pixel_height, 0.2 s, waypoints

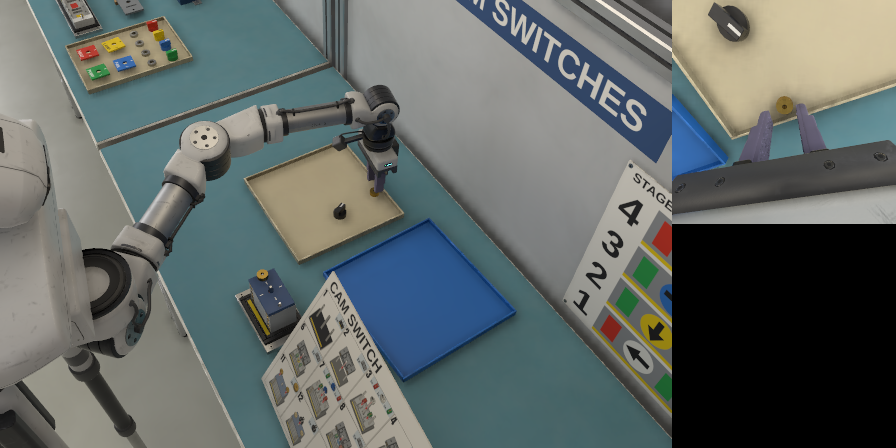R 85 1105 1033, 0 100 0, -37 0 93, 29. Base. Camera 1153, 0 77 63, 100 0 0

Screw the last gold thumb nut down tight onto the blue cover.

R374186030500500500500 B500500500
